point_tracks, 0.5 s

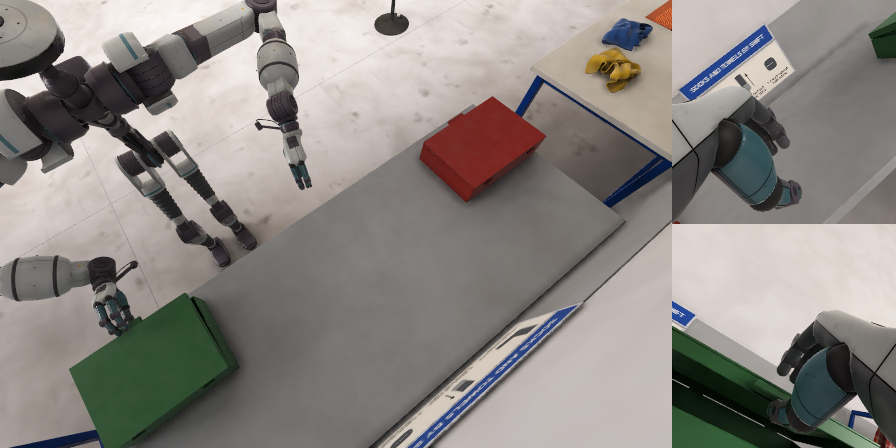R -666 322 1013, 57 82 -4, 14 -15 -98, 35, tips 22 30 153, 30 86 154, 6 86 155. L -125 -163 1153, 18 66 73, -30 -67 68, 48, tips 21 -24 154, 30 -92 155, 6 -93 155. Base. Camera 1988, -7 -42 -90
0: (104.6, 293.2, 1.018)
1: (129.3, 323.2, 1.040)
2: (120.6, 326.1, 0.986)
3: (0.022, 0.030, 0.153)
4: (0.030, 0.086, 0.154)
5: (0.006, 0.086, 0.155)
10: (291.2, 150.5, 1.066)
11: (298.3, 172.5, 1.177)
12: (302.7, 183.4, 1.130)
13: (0.021, -0.024, 0.154)
14: (0.030, -0.092, 0.155)
15: (0.006, -0.093, 0.155)
base: (0.000, 0.000, 0.000)

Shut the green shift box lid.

0: (106.0, 293.2, 1.024)
1: (130.1, 323.3, 1.043)
2: (121.8, 325.8, 0.992)
3: (0.022, 0.033, 0.152)
4: (0.030, 0.086, 0.155)
10: (291.2, 150.4, 1.066)
11: (298.3, 172.4, 1.177)
12: (302.7, 183.4, 1.130)
13: (0.021, -0.023, 0.154)
14: (0.030, -0.093, 0.155)
